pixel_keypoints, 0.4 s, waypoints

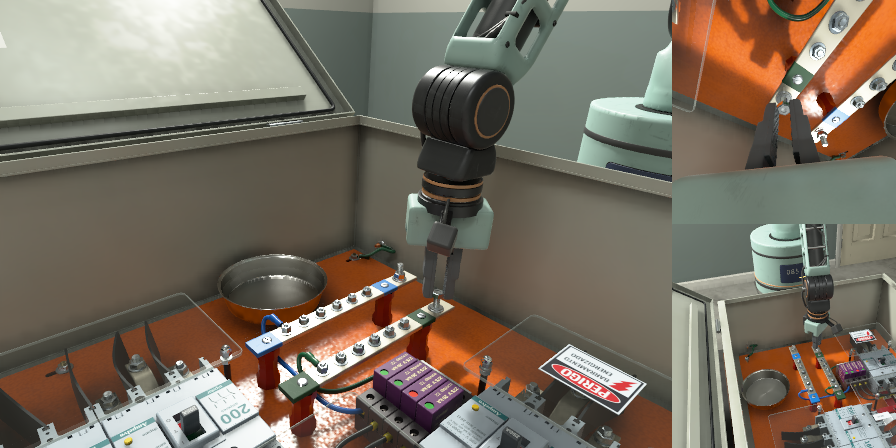R 121 94 556, -2 92 40, -99 -6 8, 12. Camera 1005, 2 -92 -39

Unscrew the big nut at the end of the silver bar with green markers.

R611476497603607519594623476
